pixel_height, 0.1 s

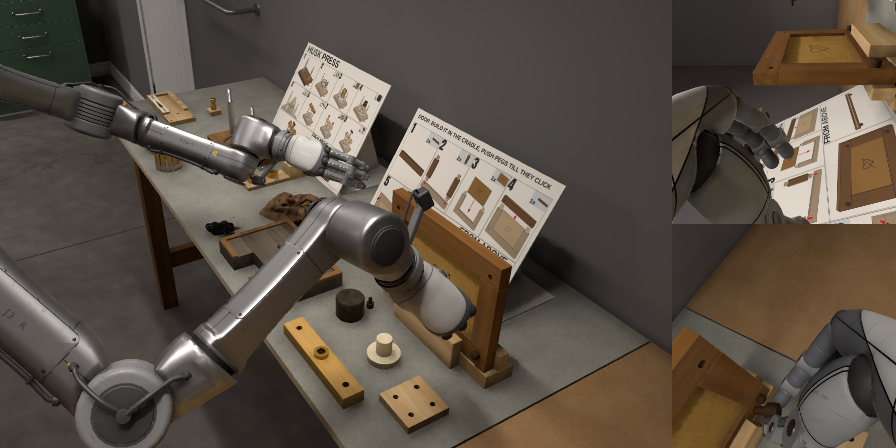R 163 592 722, 18 68 71, 69 43 -58, 3, tips 16 36 134, 17 61 136, 7 48 68, -11 47 60. L 36 617 1158, 87 46 17, -36 37 86, 54, tips 13 -16 134, 25 -85 135, 6 -86 135, -11 -87 131. Base. Camera 791, 0 53 85, 100 0 0

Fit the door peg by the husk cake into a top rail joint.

R454295208512527502498t500513496i502488495m500499500r500500500 L352178174500500500501t500500500i500500500m500500500r500500500 B500500500
